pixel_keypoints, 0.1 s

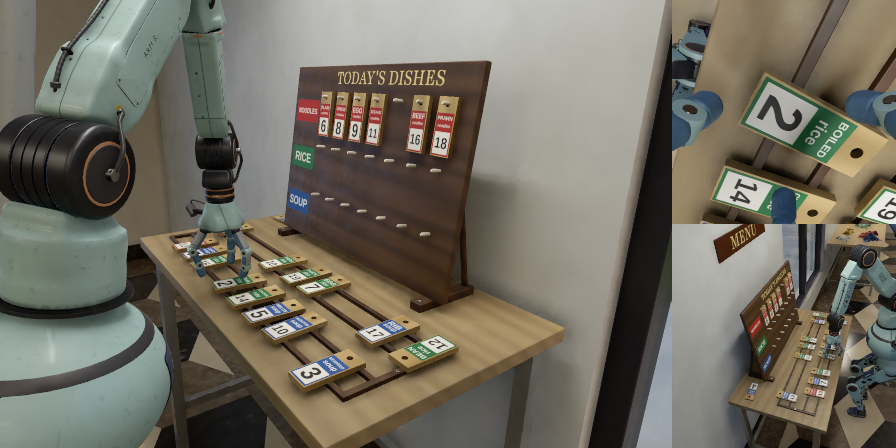R -242 93 1020, 0 95 30, 88 -14 46, 83, tips 0 -49 146, 43 25 146, -43 25 147. Base. Camera 1201, 1 -96 -29

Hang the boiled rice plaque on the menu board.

R385485501363571499413558502t500500500i500500500m499501500 B500500500
